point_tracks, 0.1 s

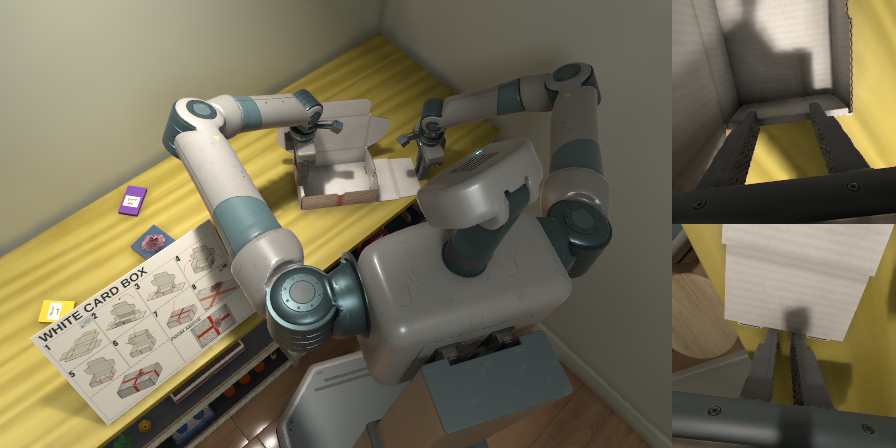R 251 -152 1678, -1 49 87, -24 -85 47, 16. L -98 -144 1559, -9 50 86, 20 86 -47, 58. Base. Camera 1367, 8 -50 -86
0: (426.1, 147.2, 1.573)
1: (421.7, 176.6, 1.670)
2: (418.0, 166.8, 1.687)
10: (301.1, 143.7, 1.456)
11: (301.9, 182.3, 1.541)
12: (297.2, 159.2, 1.578)
base: (0.000, 0.000, 0.000)

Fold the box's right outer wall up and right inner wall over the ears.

0: (424.4, 147.5, 1.574)
1: (419.9, 176.7, 1.671)
2: (416.2, 166.8, 1.687)
10: (300.5, 148.0, 1.470)
11: (301.4, 186.0, 1.555)
12: (296.8, 163.1, 1.592)
